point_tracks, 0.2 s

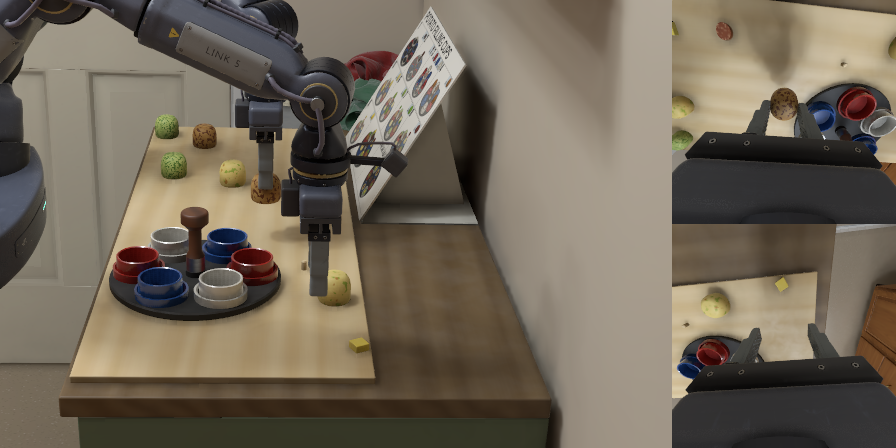R -22 57 1305, -3 92 40, 4 40 -92, 67. L -104 -73 1610, -3 92 40, 4 40 -92, 39. Base. Camera 682, 3 -92 -39
0: (319.2, 177.3, 1.257)
1: (315.8, 255.1, 1.345)
2: (317.7, 286.8, 1.265)
10: (265.6, 96.1, 1.562)
11: (264.6, 181.1, 1.583)
12: (265.3, 166.9, 1.637)
base: (0.000, 0.000, 0.000)

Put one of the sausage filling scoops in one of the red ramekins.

10: (260.2, 106.5, 1.509)
11: (259.4, 194.2, 1.530)
12: (260.3, 179.6, 1.582)
